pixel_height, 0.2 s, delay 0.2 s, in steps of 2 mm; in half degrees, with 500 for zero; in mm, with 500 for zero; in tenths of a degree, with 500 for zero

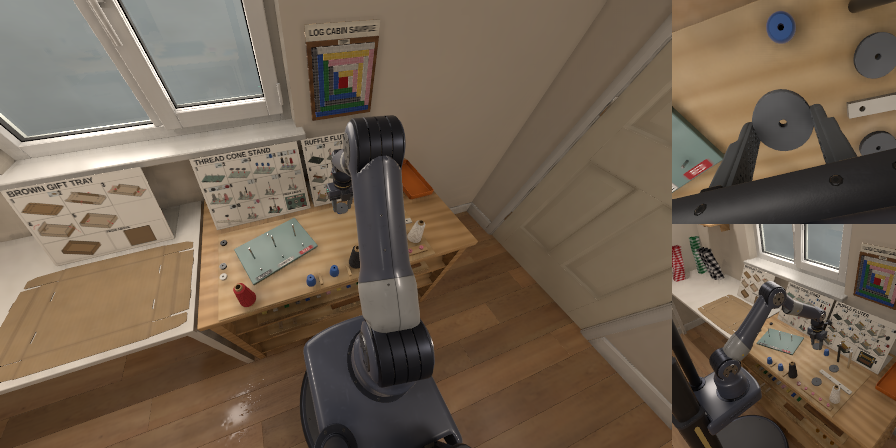R 25 659 617, 0 100 1, 95 -1 30, 49. Base. Camera 1533, 0 78 63, 100 0 0

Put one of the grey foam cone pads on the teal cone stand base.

R313212442500500501499 B500500500
